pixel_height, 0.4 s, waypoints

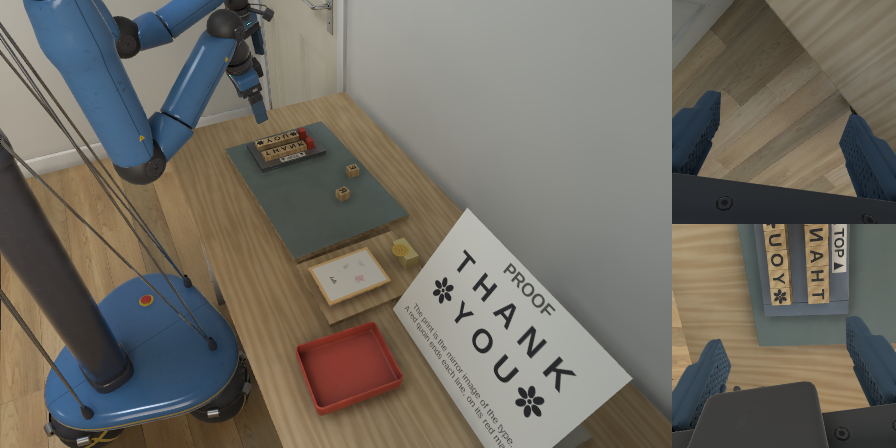R -205 630 1063, 9 95 29, 51 20 -83, 94. L -252 659 1365, 9 100 3, -44 7 -89, 94. Camera 817, 0 70 72, 100 0 0

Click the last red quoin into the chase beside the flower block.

R242102201504498503500 L249058158500500500500
